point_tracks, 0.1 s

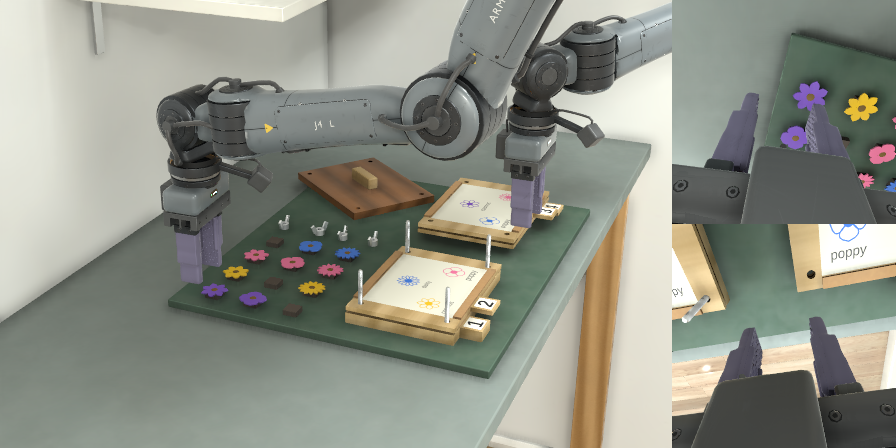R 271 -18 1592, 1 91 41, 41 -37 83, 44. L -180 54 1494, 1 91 41, 37 -39 84, 44. Base. Camera 737, -1 -91 -41
0: (530.8, 130.2, 1.544)
1: (519.4, 218.5, 1.566)
2: (531.7, 202.0, 1.619)
10: (195.1, 180.6, 1.444)
11: (211.5, 253.9, 1.521)
12: (188.8, 274.0, 1.467)
base: (0.000, 0.000, 0.000)

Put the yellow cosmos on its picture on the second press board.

0: (539.7, 118.3, 1.583)
1: (528.4, 204.4, 1.606)
2: (540.1, 188.6, 1.659)
10: (213.4, 170.0, 1.483)
11: (228.5, 242.0, 1.560)
12: (206.9, 261.2, 1.506)
